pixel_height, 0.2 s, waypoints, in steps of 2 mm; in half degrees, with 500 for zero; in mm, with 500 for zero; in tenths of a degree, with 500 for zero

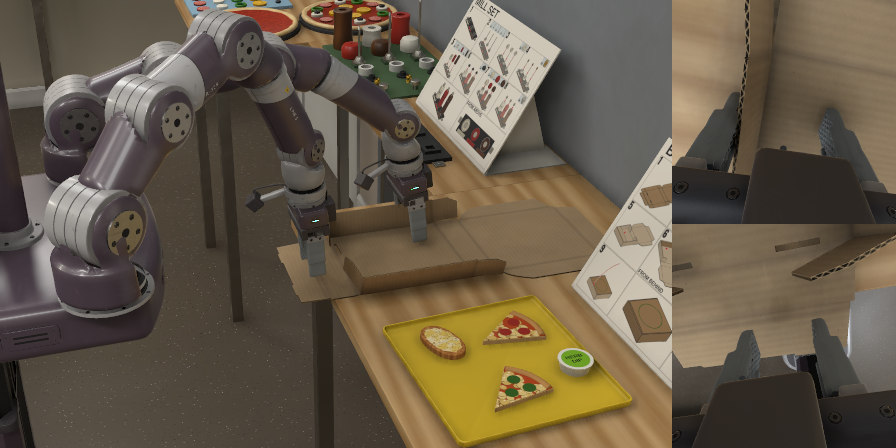R -48 913 1509, 7 100 4, 28 2 -96, 49. L 137 939 1681, 13 99 7, 28 3 -96, 69. Base. Camera 1896, 0 49 87, 100 1 0

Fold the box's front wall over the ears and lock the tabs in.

R294271491500500491532 L410230473502500502493 B500500500
